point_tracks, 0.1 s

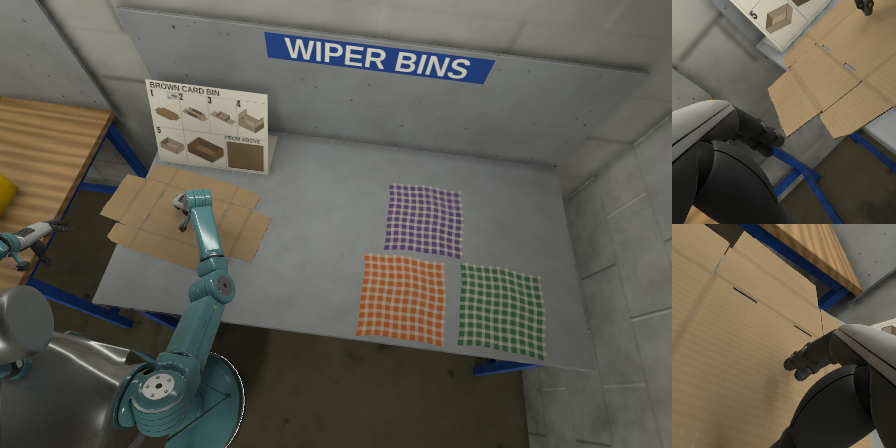R -509 -31 1247, -5 44 89, -79 -56 24, 96, tips 15 -12 123, 21 106 124, 4 106 125. L -850 67 1087, -5 44 89, -21 87 -44, 96, tips 15 12 123, 21 -106 124, 4 -106 125. Base. Camera 1978, 5 -44 -90
0: (177.9, 196.8, 1.140)
1: (201.5, 223.6, 1.233)
2: (178.4, 205.2, 1.261)
3: (0.015, -0.012, 0.123)
4: (0.021, 0.106, 0.124)
5: (0.004, 0.106, 0.125)
10: (28.4, 227.8, 0.979)
11: (46.1, 262.3, 1.061)
12: (67.1, 228.1, 1.113)
13: (0.015, 0.012, 0.123)
14: (0.021, -0.106, 0.124)
15: (0.004, -0.106, 0.125)
base: (0.000, 0.000, 0.000)

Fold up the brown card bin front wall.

0: (178.7, 197.5, 1.144)
1: (202.1, 224.1, 1.238)
2: (179.1, 205.9, 1.266)
